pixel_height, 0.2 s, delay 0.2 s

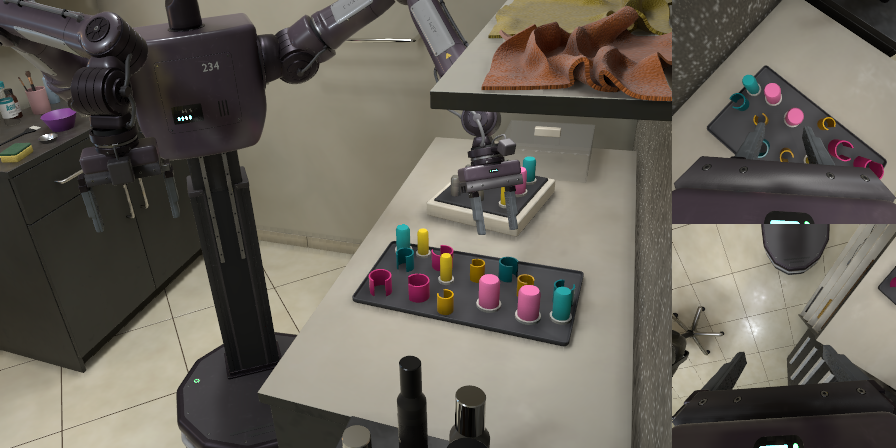R -363 452 875, 0 100 0, 97 0 25, 110. L 257 619 1036, 8 88 -46, -99 0 -17, 53. Base. Camera 780, -4 49 87, 100 9 0

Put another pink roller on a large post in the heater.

R136215328500500500500 L492261113498505500500 B500500500
